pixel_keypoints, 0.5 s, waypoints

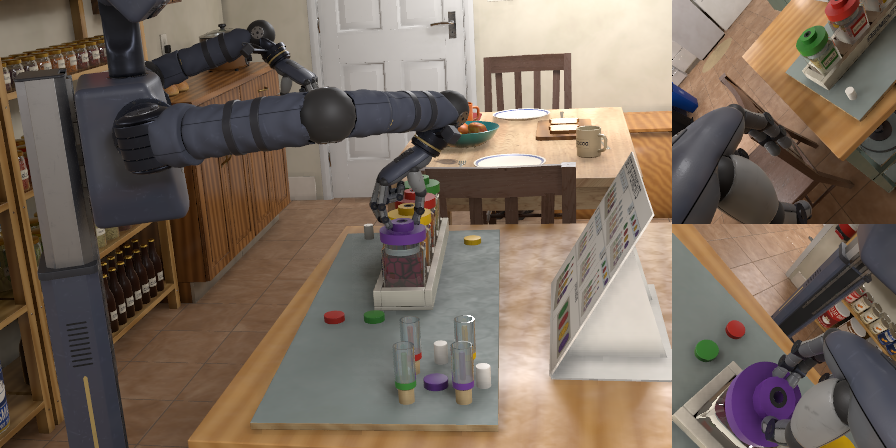R 123 -9 1792, 8 96 27, -99 10 -6, 36, tips 14 20 125, 24 72 126, 6 71 126, -10 40 65, -21 39 58. L -84 -274 2363, 9 96 28, -89 -5 45, 56, tips 16 -11 124, 23 -82 126, 6 -82 125, -10 -40 66, -21 -39 59. Base. Camera 669, -8 -96 -28

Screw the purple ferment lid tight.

R560401500571496490557490510t505535488i498480495m499483494r500500494l501501496 L461262500453333499478334501t501500500i499500500m500500500r500500500l500500500 B500500500
